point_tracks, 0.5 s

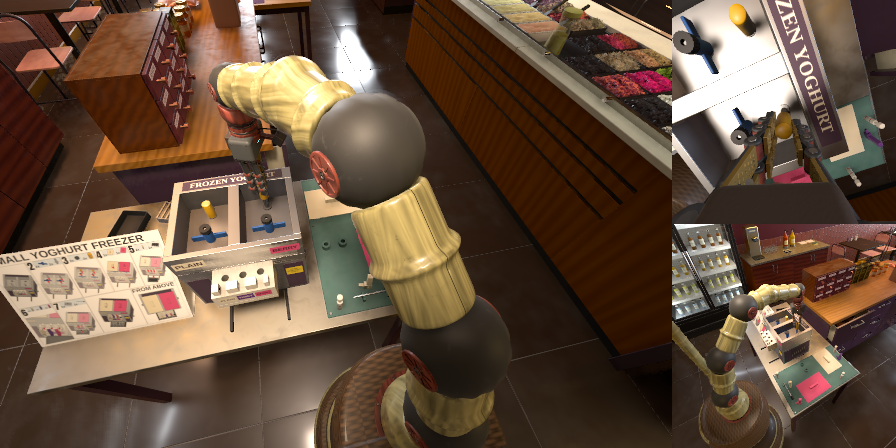R -205 -108 788, -1 58 81, 14 -81 58, 21. Base. Camera 887, 0 -58 -81
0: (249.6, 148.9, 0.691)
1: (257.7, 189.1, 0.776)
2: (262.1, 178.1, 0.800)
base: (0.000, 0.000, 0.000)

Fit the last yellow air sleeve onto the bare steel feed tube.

0: (252.7, 159.2, 0.718)
1: (261.3, 194.2, 0.809)
2: (263.4, 188.9, 0.821)
